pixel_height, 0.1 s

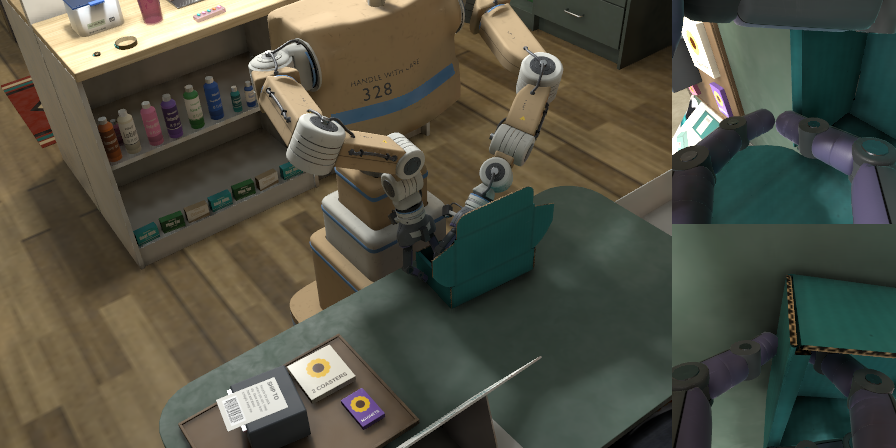R 96 1170 1218, 19 96 -18, 83 -6 55, 5, tips 0 -11 144, 0 10 146. L 123 1119 1164, -54 64 -55, 60 75 29, 0, tips 0 3 141, 0 -14 147. Base. Camera 1196, -6 64 77, 100 9 0

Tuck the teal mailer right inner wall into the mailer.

R427273028500500500496t500502499i500495498 L443277063501500499518t500519507i500500500
